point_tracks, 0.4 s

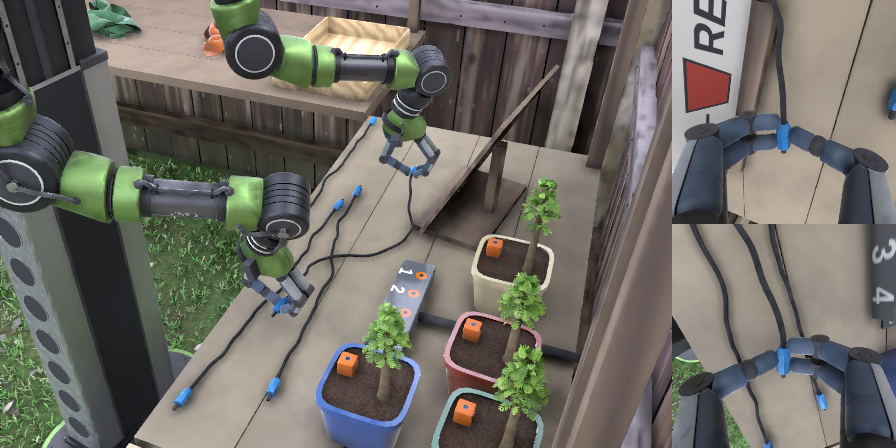R -86 137 1121, 21 78 60, 84 17 -51, 8, tips 0 -14 128, 12 11 130, -12 11 131. L 165 -103 1435, 22 86 46, -90 1 43, 7, tips 0 12 127, 12 -12 130, -12 -12 130. Base. Camera 831, 0 -80 -60
0: (263.7, 251.3, 1.050)
1: (276.4, 303.7, 1.128)
2: (289.8, 307.6, 1.114)
3: (0.000, -0.014, 0.128)
4: (0.012, 0.011, 0.130)
5: (-0.012, 0.011, 0.131)
10: (402.5, 122.1, 1.380)
11: (406.5, 174.8, 1.441)
12: (418.7, 174.3, 1.430)
13: (0.000, 0.012, 0.127)
14: (0.012, -0.012, 0.130)
15: (-0.012, -0.012, 0.130)
base: (0.000, 0.000, 0.000)

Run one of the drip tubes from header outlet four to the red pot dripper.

0: (265.9, 249.3, 1.018)
1: (305.4, 292.8, 1.095)
2: (312.8, 296.1, 1.080)
3: (0.000, -0.002, 0.121)
4: (0.012, 0.001, 0.125)
5: (-0.012, 0.000, 0.125)
10: (393.9, 128.8, 1.292)
11: (412.3, 188.5, 1.309)
12: (421.9, 184.9, 1.303)
13: (0.000, 0.002, 0.121)
14: (0.012, -0.002, 0.125)
15: (-0.012, -0.003, 0.126)
